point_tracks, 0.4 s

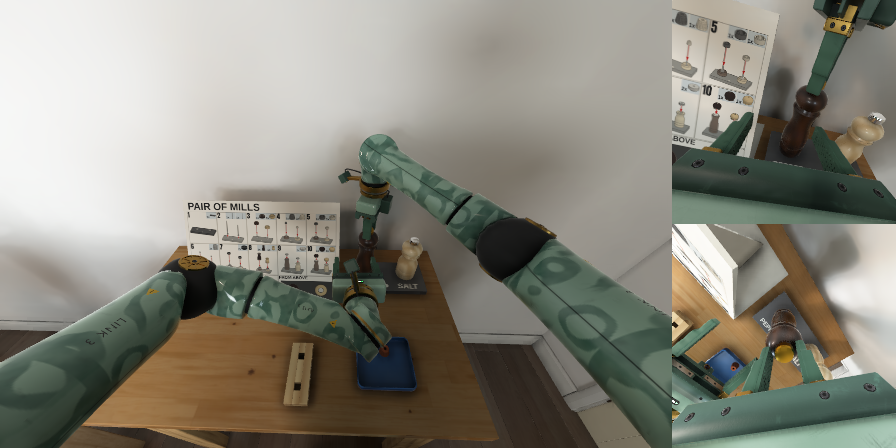R 90 17 604, 2 77 64, 42 -59 69, 33. L 49 99 577, 0 -41 91, 100 0 0, 82. Base. Camera 602, 0 -76 -65
0: (372.5, 191.0, 0.527)
1: (365.2, 235.3, 0.586)
2: (371.4, 223.4, 0.623)
10: (358.2, 294.2, 0.467)
11: (373.8, 261.5, 0.576)
12: (334.1, 261.5, 0.577)
base: (0.000, 0.000, 0.000)

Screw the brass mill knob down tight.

0: (372.6, 190.8, 0.527)
1: (367.3, 231.2, 0.597)
2: (369.6, 226.7, 0.611)
10: (358.3, 294.2, 0.468)
11: (373.9, 261.5, 0.577)
12: (334.2, 261.5, 0.577)
